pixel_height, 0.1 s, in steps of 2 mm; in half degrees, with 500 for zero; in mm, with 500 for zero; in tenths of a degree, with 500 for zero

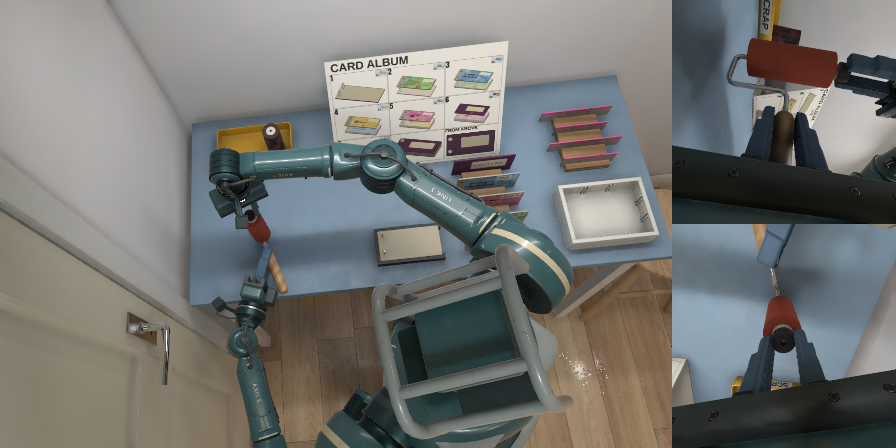R -284 1153 498, -1 100 -2, -89 -2 -45, 24. L -250 1226 420, 22 5 97, 5 -100 5, 22. Base. Camera 2119, -7 93 37, 100 7 0

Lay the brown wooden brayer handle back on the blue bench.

R247213484499501501476 L268254447500500501479 B500500500
